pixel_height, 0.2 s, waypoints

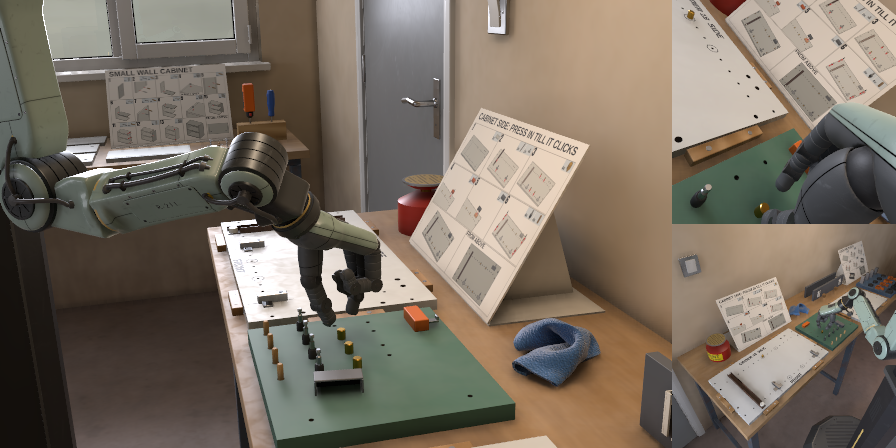R -9 409 971, 5 100 4, 78 -6 62, 10, tips 20 35 148, 21 77 150, 8 52 89, -14 48 80. Base. Camera 457, -1 28 96, 100 4 0

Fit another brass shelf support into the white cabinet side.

R340322025500500500501t500500500i500500500m500500500r500500500
